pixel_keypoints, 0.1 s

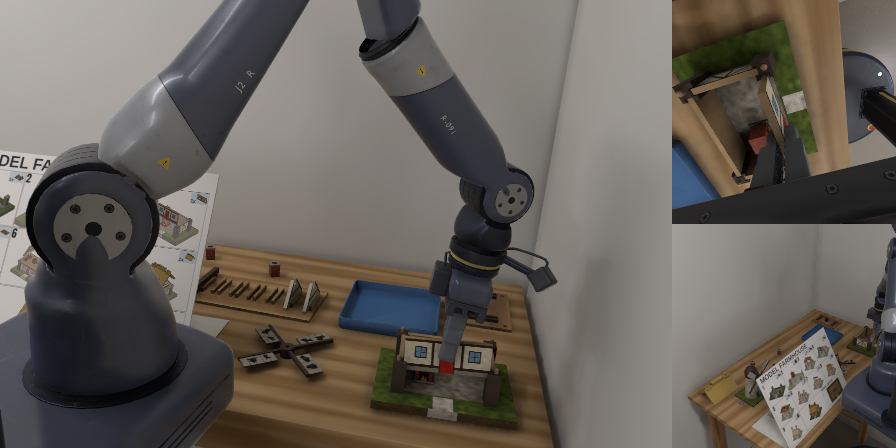R 148 165 787, -20 92 33, -17 30 -94, 5. Base. Camera 1305, 6 -95 -32

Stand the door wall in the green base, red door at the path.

R636583508609696505609708511 B500500500
